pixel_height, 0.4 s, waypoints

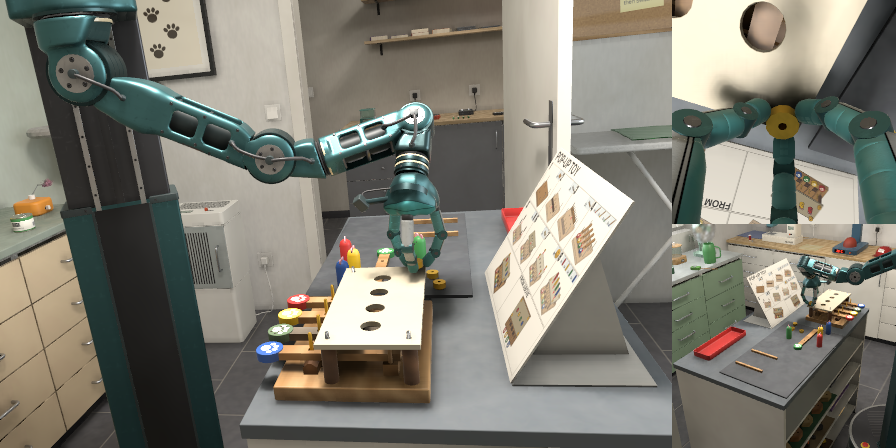R 109 352 933, 0 100 0, 33 0 94, 23, tips 0 -21 153, 17 10 153, -17 10 153. Base. Camera 466, -3 28 96, 100 10 0

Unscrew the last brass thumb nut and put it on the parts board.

R414259114500432500482t500510496i487493493m512493493 B500500500
